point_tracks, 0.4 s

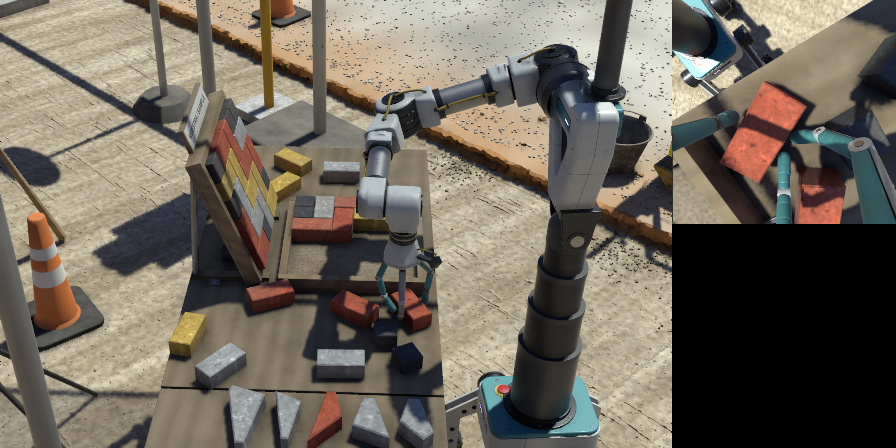R 146 197 2164, 0 82 58, -88 27 -38, 51, tips 0 -65 200, 14 7 200, -14 8 199. Base. Camera 2288, 0 -82 -58
0: (400.8, 267.6, 2.094)
1: (412.2, 304.2, 2.177)
2: (385.5, 313.9, 2.150)
3: (0.000, -0.065, 0.200)
4: (0.014, 0.007, 0.200)
5: (-0.014, 0.008, 0.199)
base: (0.000, 0.000, 0.000)

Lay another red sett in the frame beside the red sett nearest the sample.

0: (400.9, 267.6, 2.094)
1: (406.4, 306.4, 2.171)
2: (391.5, 311.7, 2.156)
3: (0.000, -0.044, 0.200)
4: (0.001, 0.000, 0.196)
5: (-0.001, 0.000, 0.195)
